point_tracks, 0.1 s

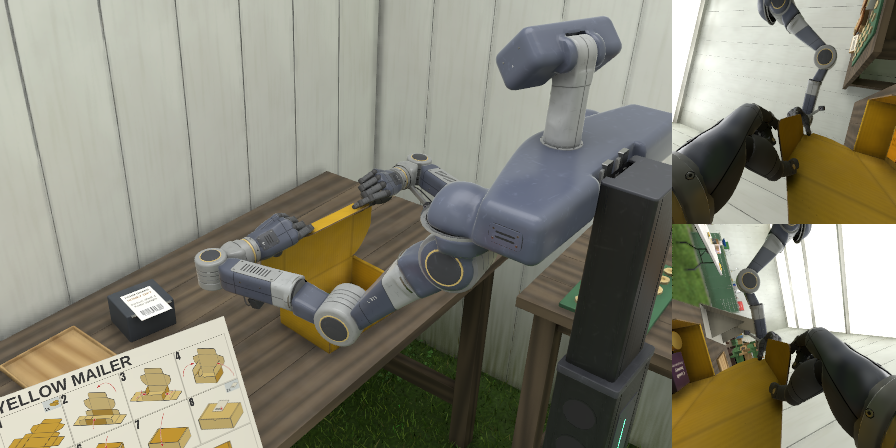R 50 -39 1793, -84 52 -12, 4 -15 -99, 30, tips 15 17 124, 14 80 126, 6 44 74, -10 40 66, -22 39 59. L -85 28 1674, 34 -8 94, -78 54 32, 29, tips 15 -17 124, 15 -80 125, 6 -44 75, -10 -40 66, -21 -39 59. Base. Camera 1904, 0 -87 -50
0: (397.5, 181.1, 1.807)
1: (355.1, 208.7, 1.818)
2: (356.5, 205.1, 1.769)
3: (0.015, 0.017, 0.124)
4: (0.014, 0.080, 0.126)
5: (0.006, 0.044, 0.074)
6: (-0.010, 0.040, 0.066)
7: (-0.022, 0.039, 0.059)
10: (275.1, 241.0, 1.562)
11: (288.8, 241.5, 1.682)
12: (305.7, 229.8, 1.666)
13: (0.015, -0.017, 0.124)
14: (0.015, -0.080, 0.125)
15: (0.006, -0.044, 0.075)
16: (-0.010, -0.040, 0.066)
17: (-0.021, -0.039, 0.059)
base: (0.000, 0.000, 0.000)

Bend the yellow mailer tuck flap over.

0: (401.6, 195.7, 1.815)
1: (358.9, 222.5, 1.830)
2: (358.1, 216.0, 1.780)
3: (0.012, 0.012, 0.124)
4: (0.016, 0.077, 0.126)
10: (280.5, 258.3, 1.570)
11: (291.6, 257.5, 1.692)
12: (307.4, 241.7, 1.677)
13: (0.011, -0.012, 0.124)
14: (0.015, -0.079, 0.125)
16: (-0.011, -0.040, 0.066)
